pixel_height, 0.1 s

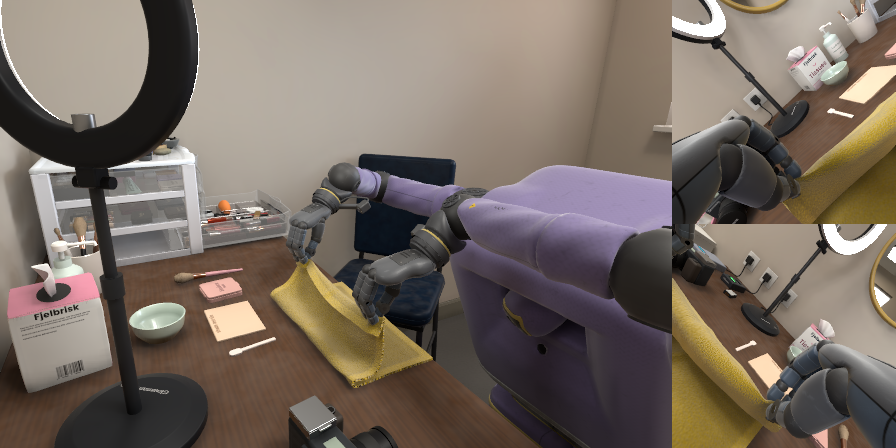R -67 325 793, -18 97 -19, -68 -26 -68, 0, tips 18 31 106, 26 45 106, 7 45 106. L 61 323 561, -24 96 -10, 88 26 40, 0, tips 17 -32 106, 26 -44 107, 7 -44 107. Camera 420, 0 30 95, 100 -1 0

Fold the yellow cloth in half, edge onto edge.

R315261075498494502500t502531485i500481488m500489495 L389318075499500503500t505467482i500520487m500512493
